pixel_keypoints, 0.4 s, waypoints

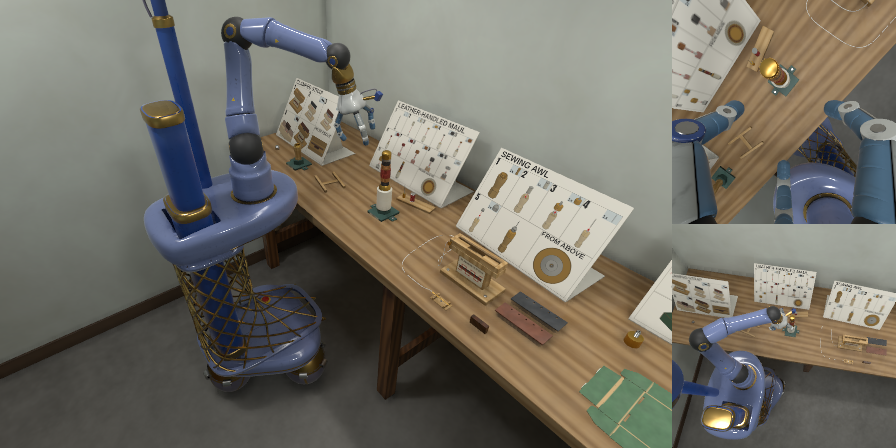R 79 -290 1292, 30 76 58, -69 59 -42, 100, tips 0 -58 146, 50 29 146, -50 28 146. Base. Camera 1659, -3 -80 -60

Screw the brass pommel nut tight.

R501311495526346497502378492t500500500i500500500m500501500 B500500500
